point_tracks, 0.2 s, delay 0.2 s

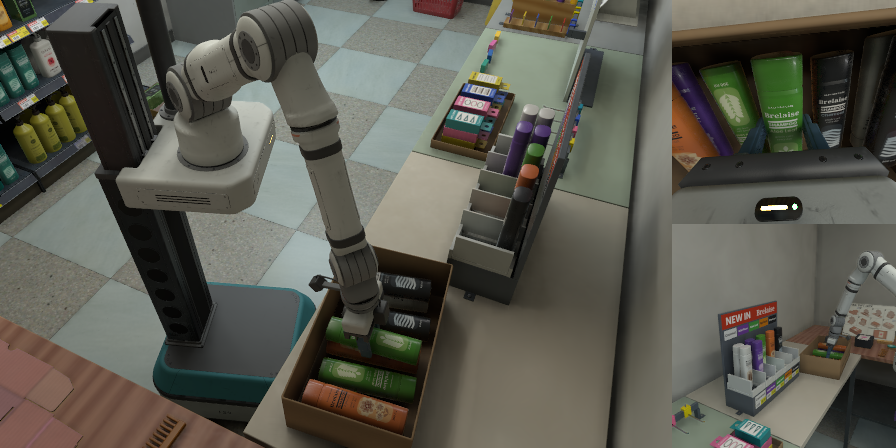R 68 229 1014, 17 74 66, 32 -67 67, 49. Base. Camera 937, -1 -71 -71
0: (360.8, 300.0, 0.935)
1: (364.3, 353.1, 0.991)
2: (373.8, 324.6, 1.037)
base: (0.000, 0.000, 0.000)

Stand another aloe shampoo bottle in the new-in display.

0: (362.6, 283.3, 0.901)
1: (366.6, 338.0, 0.958)
2: (375.5, 311.7, 1.000)
